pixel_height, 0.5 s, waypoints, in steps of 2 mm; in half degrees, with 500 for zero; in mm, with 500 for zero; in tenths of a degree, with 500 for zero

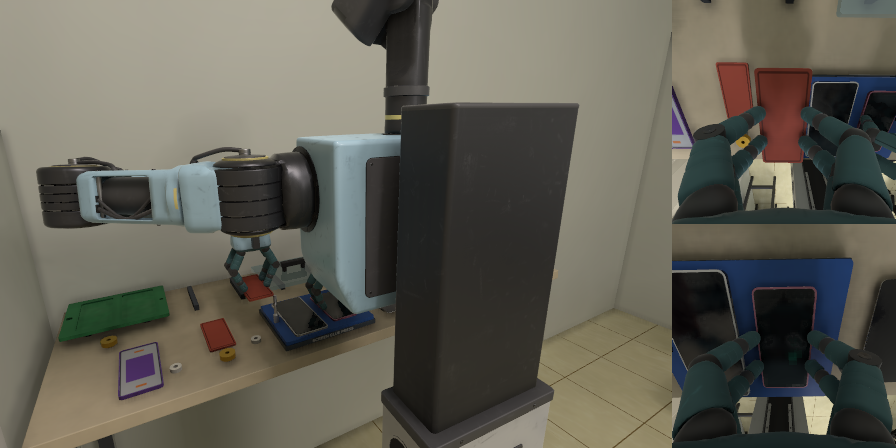R -16 424 827, 0 100 0, 88 0 48, 48, tips 19 -32 130, 19 32 131, -19 32 131, -19 -32 131. L -194 352 780, 0 100 1, 88 0 48, 36, tips 19 25 131, 19 -27 131, -19 -27 131, -19 25 131. Base. Camera 1267, 0 27 96, 100 1 0

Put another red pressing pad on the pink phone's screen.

R355267453500498500501t500500500i500501500m500501500r500499500 L295280456499500499485t500490497i500516496m500515496r500485496
